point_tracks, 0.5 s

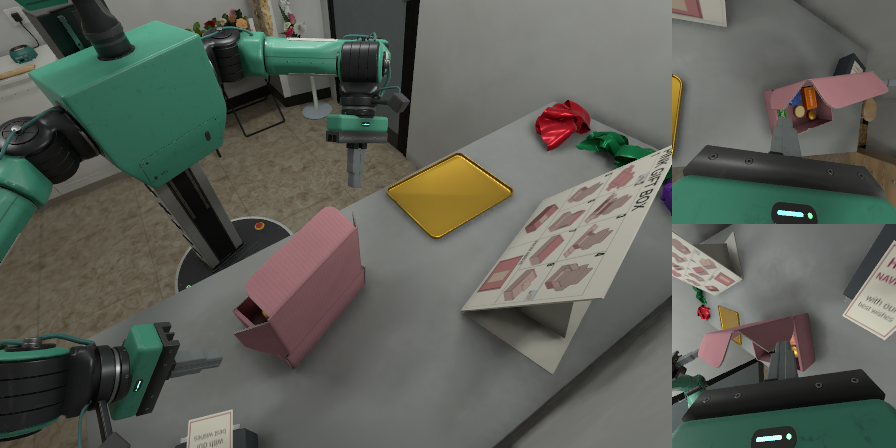R -187 203 491, 64 16 75, -43 89 18, 0. L 37 -85 639, -4 95 30, -84 13 -52, 0. Base. Camera 695, -9 -63 -77
0: (120.4, 372.0, 0.402)
1: (213.2, 352.1, 0.490)
2: (208.4, 362.8, 0.493)
10: (357.3, 115.4, 0.604)
11: (349.5, 180.0, 0.634)
12: (357.8, 179.4, 0.644)
base: (0.000, 0.000, 0.000)

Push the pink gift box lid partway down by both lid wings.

0: (120.6, 372.4, 0.401)
1: (213.5, 352.1, 0.489)
2: (208.7, 363.1, 0.493)
10: (382.8, 139.3, 0.639)
11: (368.1, 199.2, 0.655)
12: (372.7, 199.1, 0.671)
